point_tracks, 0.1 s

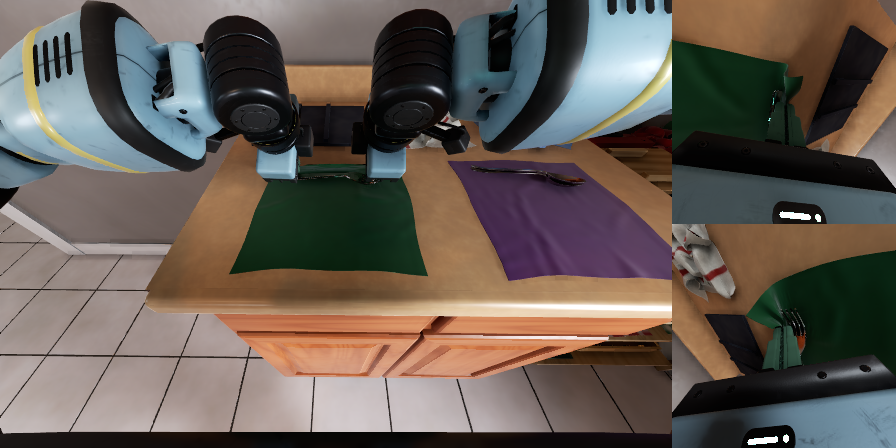R 68 -109 410, 1 10 99, -2 99 -10, 2. L -78 -109 414, 1 10 100, 4 -99 10, 2. Base. Head 0 49. Camera 1176, 0 -66 -75
0: (386.9, 129.2, 0.290)
1: (372.2, 157.5, 0.411)
2: (372.2, 169.1, 0.409)
10: (274.9, 130.9, 0.295)
11: (293.0, 158.1, 0.415)
12: (292.2, 169.5, 0.413)
base: (0.000, 0.000, 0.000)
head: (0.001, 0.848)

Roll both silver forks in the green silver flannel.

0: (385.9, 130.8, 0.289)
1: (372.3, 157.4, 0.410)
2: (372.2, 170.5, 0.407)
10: (275.2, 132.5, 0.293)
11: (292.8, 159.2, 0.414)
12: (292.2, 169.8, 0.412)
head: (0.003, 0.848)
